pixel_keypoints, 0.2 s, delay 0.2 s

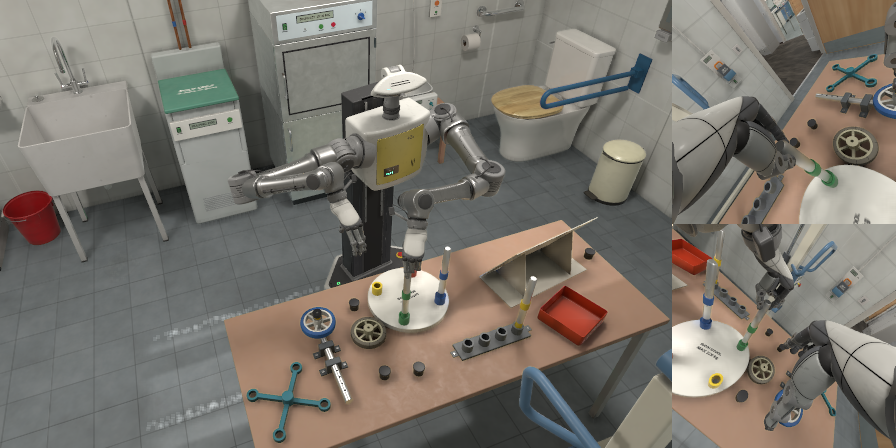R 55 51 1696, 4 75 66, 50 56 -66, 104, tips 9 -10 133, 25 112 135, 7 113 135, -11 113 131. L 233 154 1639, 3 78 62, 18 -61 77, 8, tips 16 -34 134, 17 -66 135, 7 -49 68, -11 -47 60. Base. Camera 2207, -3 -75 -66

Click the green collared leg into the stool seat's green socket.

R515480500506506500525538500 L573530504571569501570575506t504461482i508538480m500500500r500501500
